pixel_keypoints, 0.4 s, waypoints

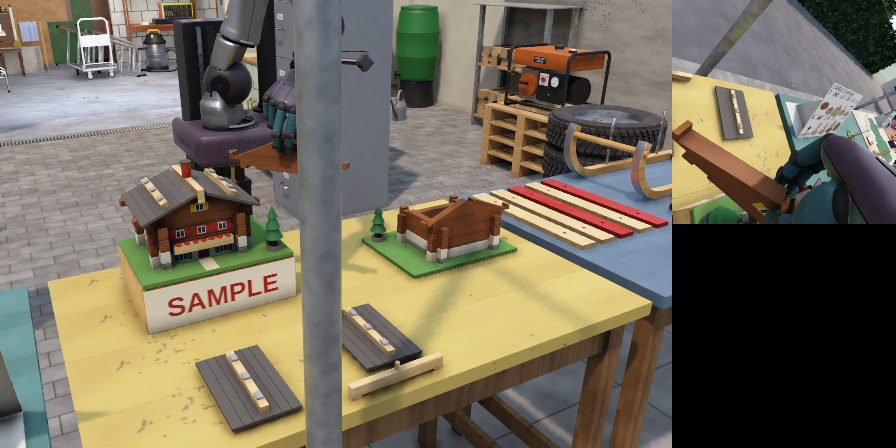R -90 -146 1138, -21 88 44, -34 35 -87, 13, tips 15 32 124, 23 60 125, 6 59 125, -10 42 56, -22 42 51. Base. Camera 616, 0 -92 -38

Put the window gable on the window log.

R530309608515392592515396603t502522492i499490496m499489495r499500501l501499501 B500500500
